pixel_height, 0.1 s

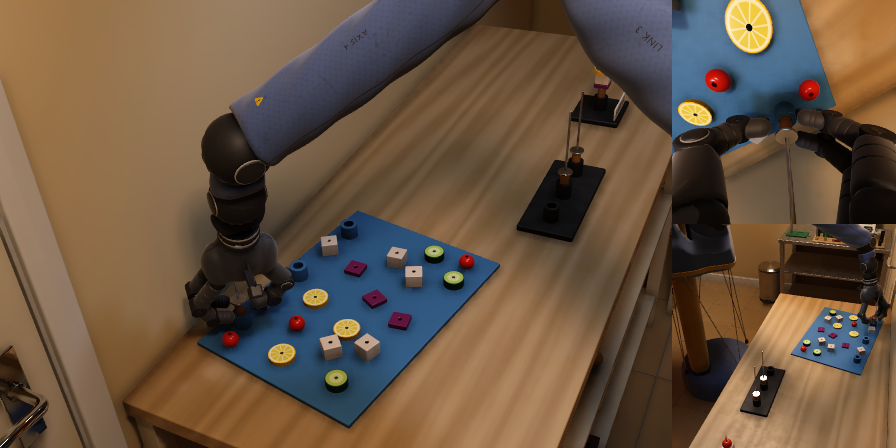R -219 857 988, -14 96 24, -95 -6 -32, 29, tips 0 -27 159, 15 24 160, -15 24 160. Base. Camera 897, -5 58 81, 100 8 0

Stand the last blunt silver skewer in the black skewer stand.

R240308040500500500493t500503500i500495500m500495500 B500500500
